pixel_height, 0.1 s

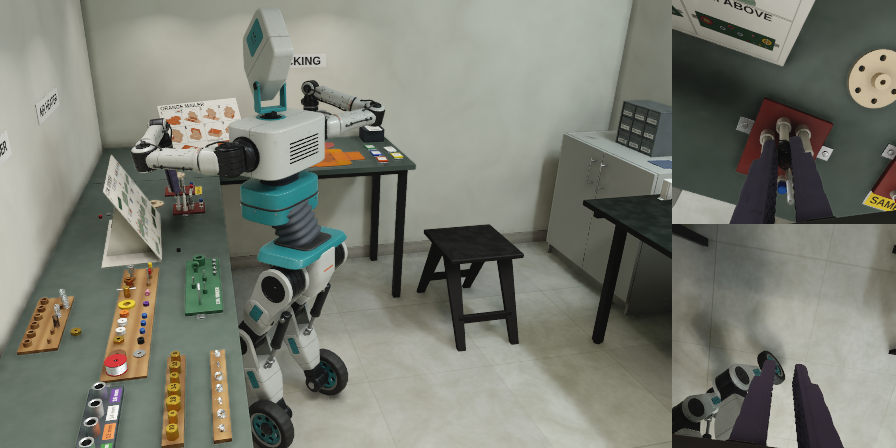R -99 717 2504, 2 100 -8, 97 0 23, 19. L -625 800 2208, 12 99 11, -68 0 73, 14. Base. Camera 899, 0 39 92, 100 -1 0

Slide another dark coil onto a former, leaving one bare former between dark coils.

R311148182 L174192081500500500498 B500500500
